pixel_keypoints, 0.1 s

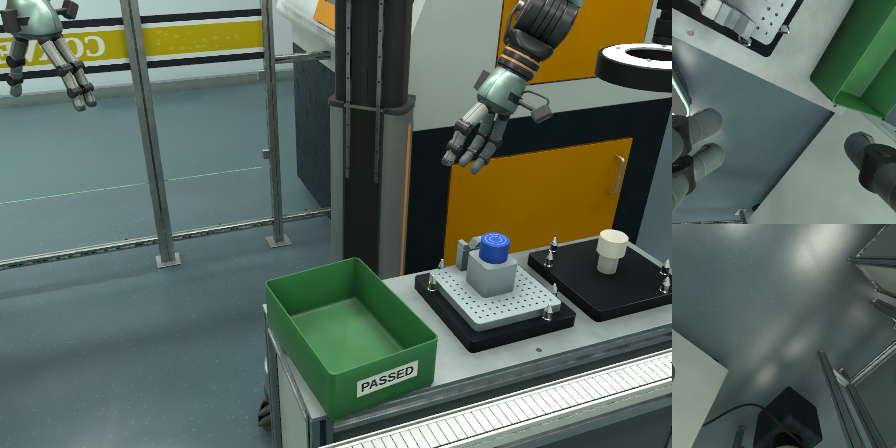R -452 -206 988, 0 88 48, 90 20 -38, 126, tips 0 -75 146, 12 74 147, -12 74 147. L 198 -103 984, -46 84 29, -54 -1 -84, 72, tips 0 45 146, 12 -44 147, -12 -44 147. Camera 602, 0 -88 -48

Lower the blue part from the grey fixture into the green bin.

R196187500181296500249313500 L663302509616402494627407506t500500500i500500500m500500500
